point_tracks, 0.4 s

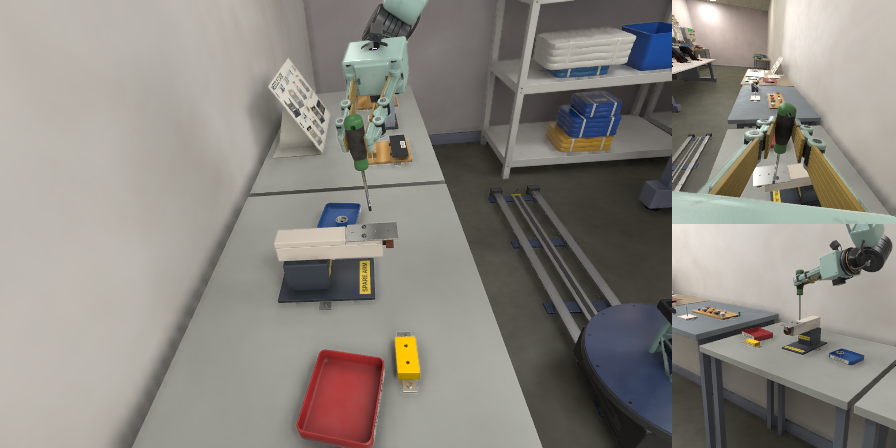R 39 -154 645, -22 82 -54, -95 -5 31, 32. Camera 570, -11 -80 -58
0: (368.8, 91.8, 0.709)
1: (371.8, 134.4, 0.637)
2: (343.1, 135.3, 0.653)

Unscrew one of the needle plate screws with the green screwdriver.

0: (370.9, 102.1, 0.717)
1: (360.9, 139.4, 0.640)
2: (349.9, 139.1, 0.646)
